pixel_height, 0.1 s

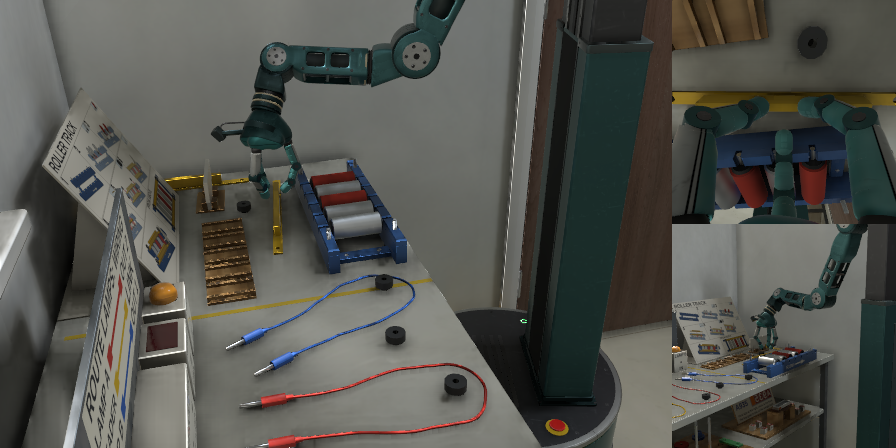R -156 540 1207, 0 100 0, 42 0 91, 33, tips 0 -25 153, 21 12 153, -21 12 153. Base. Camera 603, -2 46 89, 100 5 0

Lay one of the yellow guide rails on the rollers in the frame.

R271189055500500501501i500500500m500501500 B500500500
